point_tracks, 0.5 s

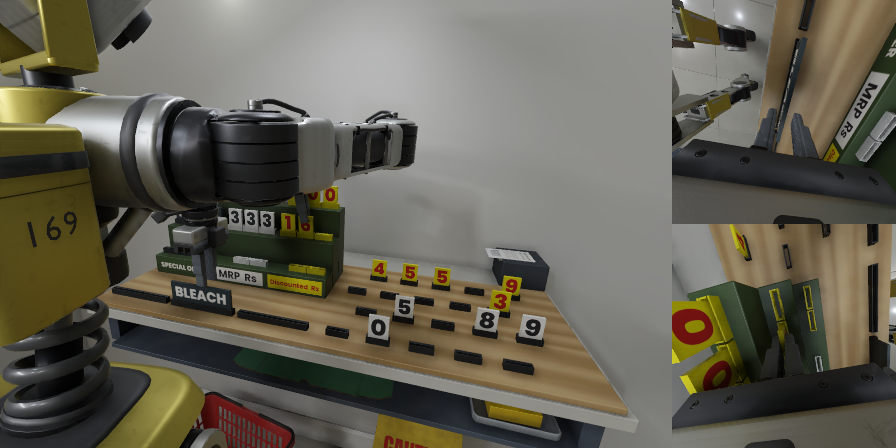R -78 -17 819, 16 95 27, -28 30 -91, 5. L -275 113 688, -2 96 27, 28 -26 92, 22. Base. Camera 399, 2 -96 -28
0: (295.0, 169.2, 0.787)
1: (305.8, 215.1, 0.830)
2: (302.3, 217.9, 0.808)
10: (200.5, 222.1, 0.655)
11: (211.9, 272.5, 0.708)
12: (199.2, 280.5, 0.669)
base: (0.000, 0.000, 0.000)

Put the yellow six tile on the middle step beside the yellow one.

0: (295.0, 169.2, 0.787)
1: (307.0, 214.1, 0.838)
2: (301.0, 218.8, 0.800)
10: (200.3, 222.1, 0.655)
11: (211.8, 272.5, 0.708)
12: (199.0, 280.6, 0.669)
